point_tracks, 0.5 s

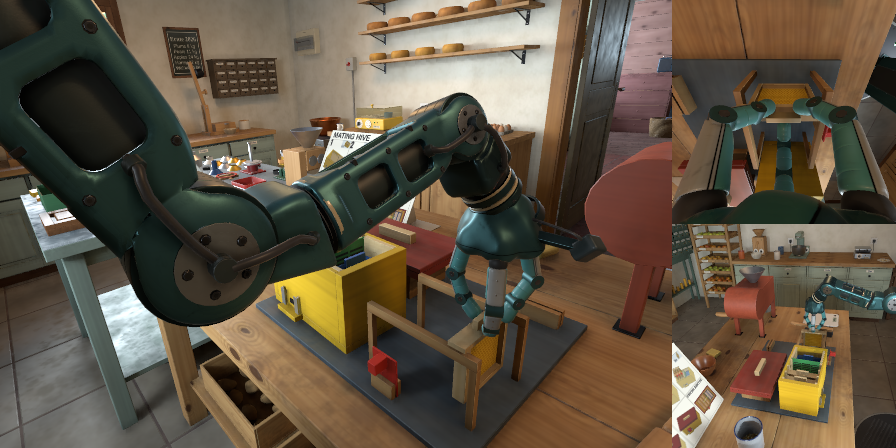R 194 114 476, 6 93 35, -98 12 -15, 25, tips 0 -21 152, 18 11 152, -18 10 152. Base. Camera 429, -6 -93 -36
0: (498.0, 225.0, 0.433)
1: (505.5, 310.9, 0.479)
2: (472.3, 316.4, 0.472)
3: (0.000, -0.021, 0.152)
4: (0.018, 0.011, 0.152)
5: (-0.018, 0.010, 0.152)
base: (0.000, 0.000, 0.000)

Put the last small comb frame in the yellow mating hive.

0: (497.8, 224.7, 0.433)
1: (500.6, 311.3, 0.478)
2: (477.1, 315.3, 0.473)
3: (0.000, -0.014, 0.152)
4: (0.012, 0.007, 0.152)
5: (-0.012, 0.007, 0.152)
